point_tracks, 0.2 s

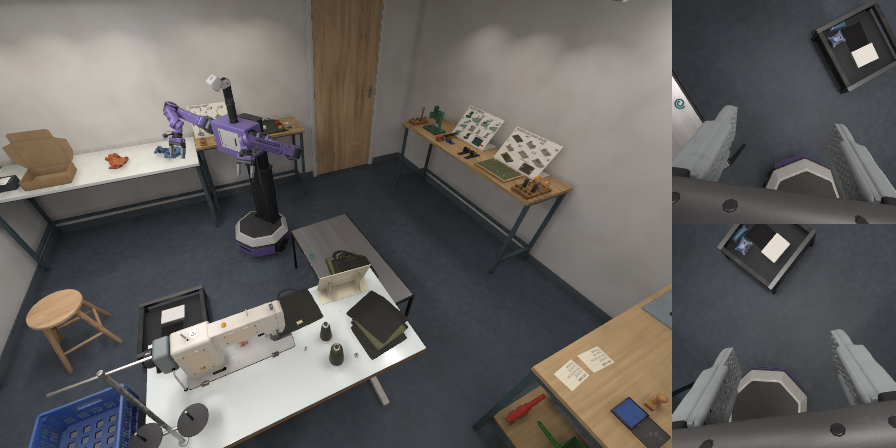R -1093 -470 2019, -13 95 29, -95 -20 22, 80. L -570 -312 1847, -12 95 28, -97 -17 18, 80. Base. Camera 1359, 1 -75 -66
0: (176.2, 137.0, 1.984)
1: (182.8, 156.1, 2.008)
2: (170.7, 153.9, 2.030)
10: (245.2, 154.3, 1.813)
11: (237.5, 172.5, 1.856)
12: (252.0, 174.8, 1.838)
base: (0.000, 0.000, 0.000)

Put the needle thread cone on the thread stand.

0: (176.3, 136.9, 1.985)
1: (182.8, 155.9, 2.009)
2: (170.7, 153.7, 2.031)
10: (245.3, 154.3, 1.813)
11: (237.6, 172.5, 1.856)
12: (252.1, 174.7, 1.838)
base: (0.038, 0.001, 0.055)
